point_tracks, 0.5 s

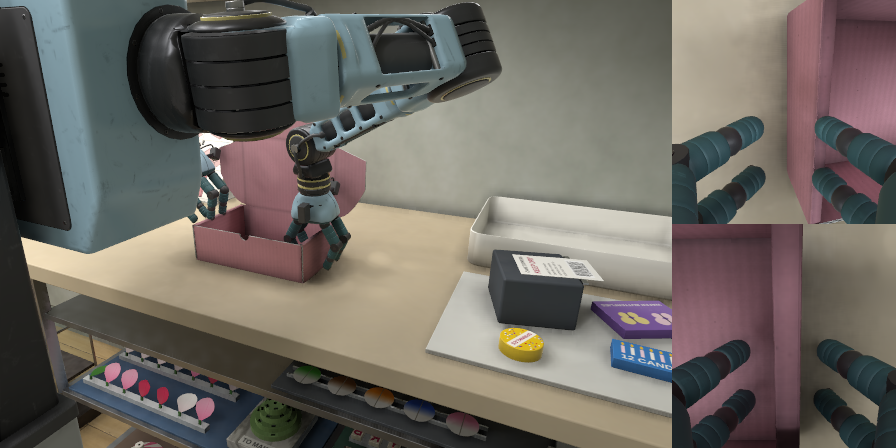R -34 61 876, 3 91 42, 90 15 -40, 41, tips 19 -29 131, 19 28 131, -19 28 131, -19 -28 131. L -274 -23 964, 22 94 25, 87 -8 -48, 31, tips 19 27 130, 19 -20 129, -19 -20 130, -19 27 128. Base. Camera 1223, 1 -95 -33
0: (313.9, 196.6, 0.826)
1: (303.4, 252.0, 0.888)
2: (331.5, 257.6, 0.864)
3: (0.019, -0.029, 0.131)
4: (0.019, 0.028, 0.131)
5: (-0.019, 0.028, 0.131)
6: (-0.019, -0.028, 0.131)
10: (188.2, 156.6, 0.934)
11: (214.4, 211.0, 0.952)
12: (196.8, 213.2, 0.976)
13: (0.019, 0.027, 0.130)
14: (0.019, -0.020, 0.129)
15: (-0.019, -0.020, 0.130)
16: (-0.019, 0.027, 0.128)
base: (0.000, 0.000, 0.000)

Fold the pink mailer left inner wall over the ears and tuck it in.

0: (314.0, 196.5, 0.829)
1: (303.5, 251.7, 0.891)
2: (331.5, 257.3, 0.866)
4: (0.019, 0.029, 0.131)
10: (188.2, 150.2, 0.931)
11: (213.5, 205.4, 0.950)
12: (194.6, 207.1, 0.975)
13: (0.019, 0.025, 0.130)
14: (0.019, -0.024, 0.130)
15: (-0.019, -0.023, 0.131)
16: (-0.019, 0.025, 0.131)
